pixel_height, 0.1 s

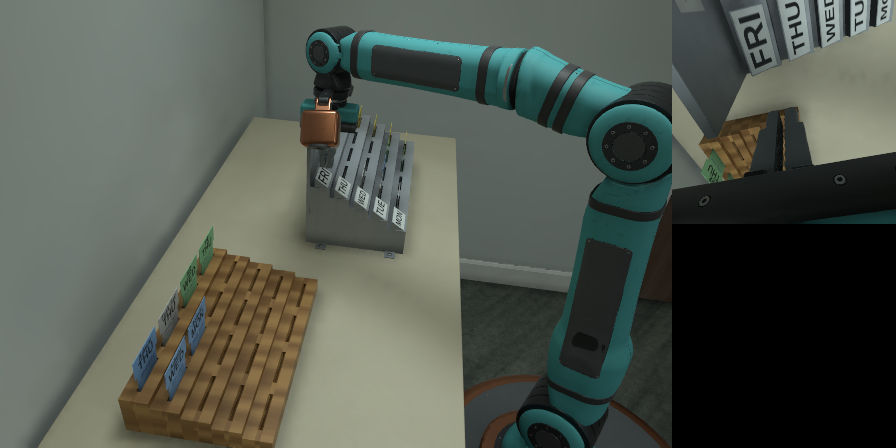R 5 577 1042, -3 99 -12, 99 1 -15, 4. Base. Camera 812, 2 58 82, 100 -4 0

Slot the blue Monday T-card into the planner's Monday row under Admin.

R312177227499500500503 B500500500
